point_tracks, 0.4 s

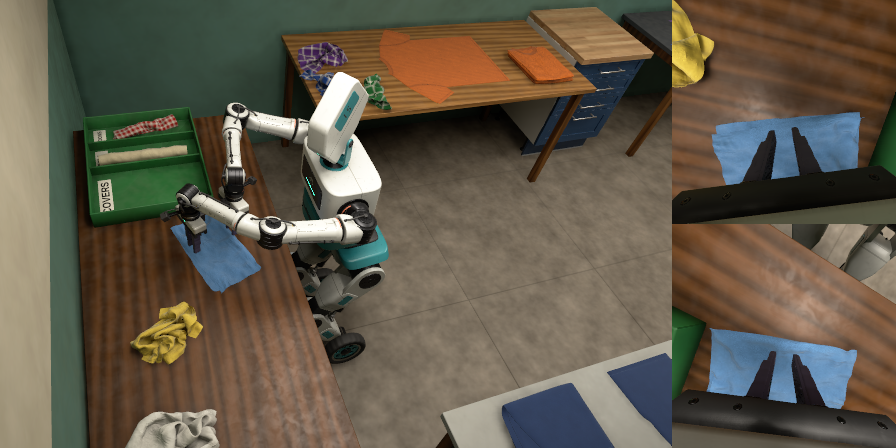R -387 16 1974, -18 68 71, 63 63 -45, 29. L -508 78 1896, -13 66 74, -63 -63 45, 30. Base. Camera 1606, 12 -66 -74
0: (232.3, 204.4, 1.889)
1: (227.5, 223.0, 1.986)
2: (234.6, 231.4, 1.963)
10: (190.5, 222.7, 1.807)
11: (189.5, 240.4, 1.907)
12: (196.6, 249.3, 1.885)
base: (0.000, 0.000, 0.000)

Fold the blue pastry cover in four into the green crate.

0: (232.3, 213.0, 1.922)
1: (227.8, 230.6, 2.019)
2: (234.3, 239.3, 1.996)
10: (192.8, 228.5, 1.850)
11: (192.1, 245.4, 1.951)
12: (198.4, 254.5, 1.928)
